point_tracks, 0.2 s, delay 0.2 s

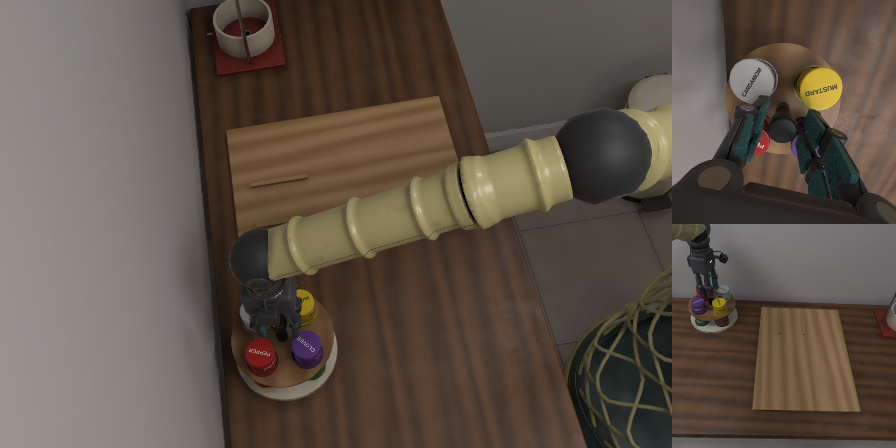R -98 164 1288, 5 49 87, 100 -1 -5, 43. Base. Camera 1341, -5 -50 -87
0: (268.2, 290.0, 1.184)
1: (258.9, 319.3, 1.290)
2: (295.7, 319.2, 1.287)
base: (0.000, 0.000, 0.000)

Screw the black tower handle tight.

0: (267.0, 290.7, 1.182)
1: (263.9, 333.3, 1.276)
2: (288.6, 306.3, 1.298)
